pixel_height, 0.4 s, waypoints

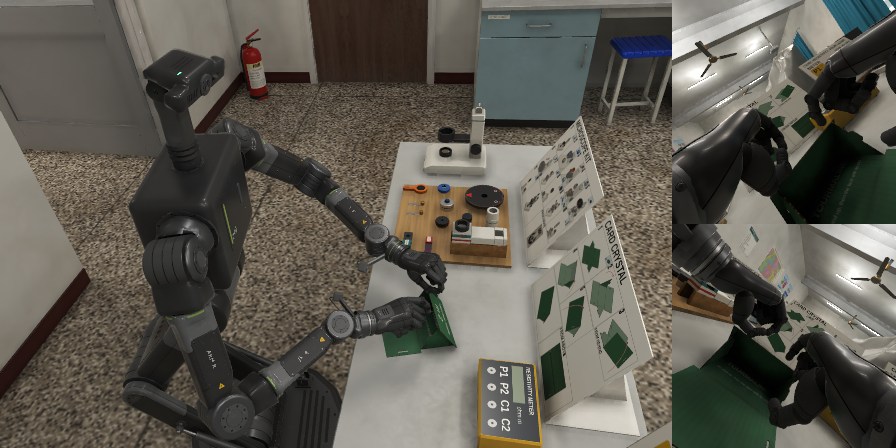R 109 1047 892, 63 76 18, 73 -65 21, 41, tips 15 9 117, 15 85 118, 6 43 74, -10 40 66, -21 39 60. L 174 1028 962, 53 70 -48, -52 71 47, 0, tips 17 -42 103, 20 -54 107, 7 -43 68, -10 -41 61, -22 -40 55. Base. Camera 1119, -6 63 78, 100 9 0

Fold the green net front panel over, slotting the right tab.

R390327038497493510499t501500500m500500500l500500500 L438295086500500500500t500503502i500502499m500500500r500500501l500500500 B500500500
